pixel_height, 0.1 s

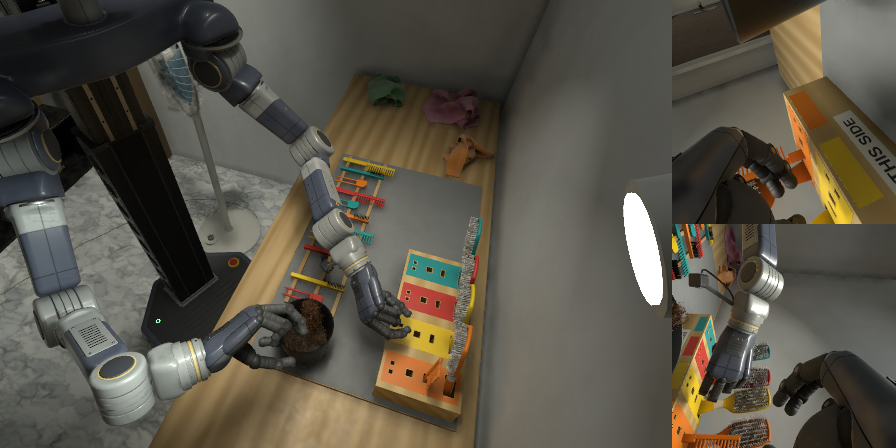R -45 598 236, 88 47 -10, 29 -35 89, 34, tips 15 22 124, 23 71 125, 6 71 125, -10 41 66, -21 39 60. L 166 727 339, 89 40 -23, 27 -3 96, 23, tips 15 -27 125, 23 -65 126, 5 -65 125, -10 -40 66, -22 -39 60. Base. Camera 850, 3 78 63, 100 -4 0

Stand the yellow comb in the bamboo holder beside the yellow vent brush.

R292344252500500500500t500500500m500500500r500500499l500500500 L397292129504500514499t500499500i500500500m501499500r500500500l500500500 B500500500
